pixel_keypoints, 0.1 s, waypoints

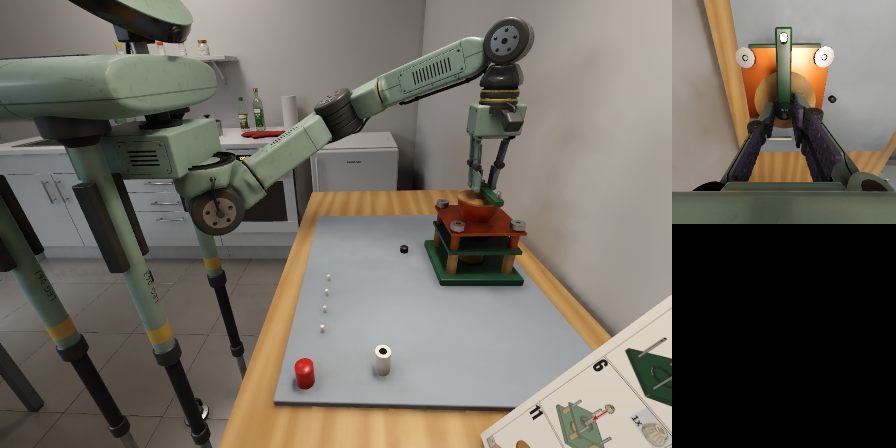R 303 -89 627, 4 89 45, -100 1 8, 22. Base. Camera 429, -4 -89 -45

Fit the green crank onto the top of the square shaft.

R656344502659435501632435502 B500500501
